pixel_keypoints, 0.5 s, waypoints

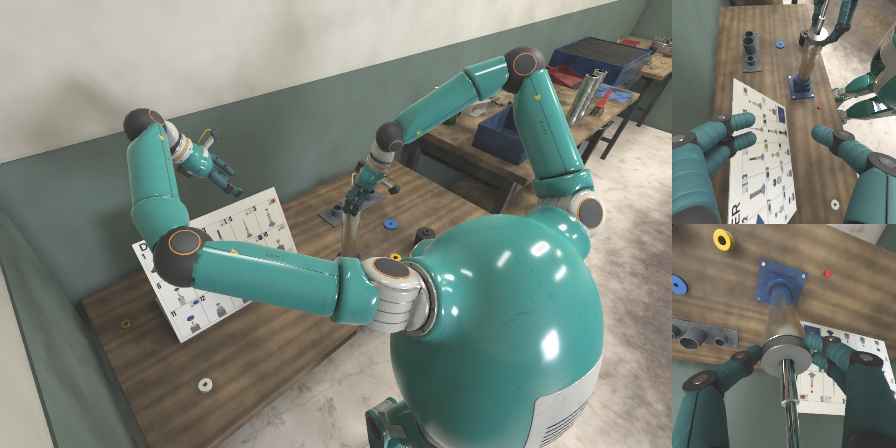R 58 -54 1011, -30 64 71, -49 53 -69, 48, tips 0 -32 145, 12 29 145, -12 38 146. L -245 -96 869, 51 37 78, 53 57 -62, 57, tips 0 37 136, 12 -37 137, -12 -37 137. Base. Camera 921, 5 -75 -66

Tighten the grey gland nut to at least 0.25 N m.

R535422501526456512510483489t500482500i500520501m500508500 L358401500403451503393429498t500500500i500500500m500500500 B500500500
